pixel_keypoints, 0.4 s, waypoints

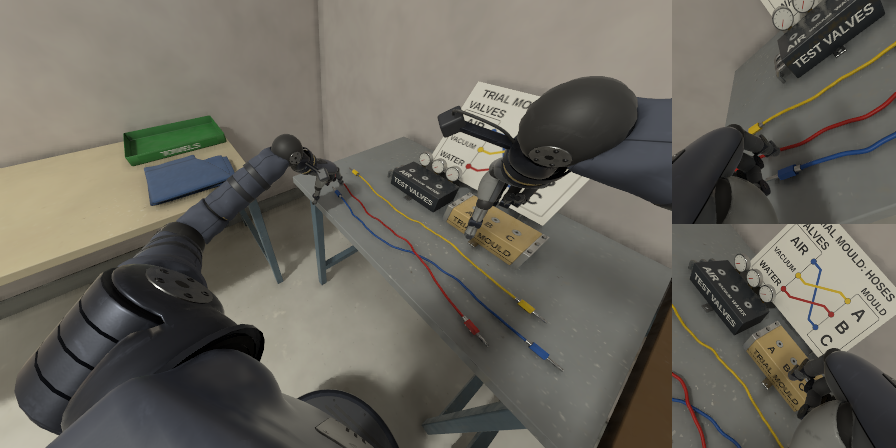R 259 -21 407, 0 70 72, 58 -59 57, 72, tips 15 -12 123, 15 105 124, 6 44 74, -10 40 66, -21 39 60. L -24 -103 715, 3 61 79, -71 57 -42, 72, tips 15 12 123, 15 -106 124, 6 -44 74, -10 -40 66, -21 -39 60. Base. Camera 508, 0 -69 -72

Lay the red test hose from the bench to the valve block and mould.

R679390499635503504646463496t500500500i500500500m500500501r500500500l500500501 L512394605494430622513418604t500500500i500500500m500500501r500500500l500500501 B500500500
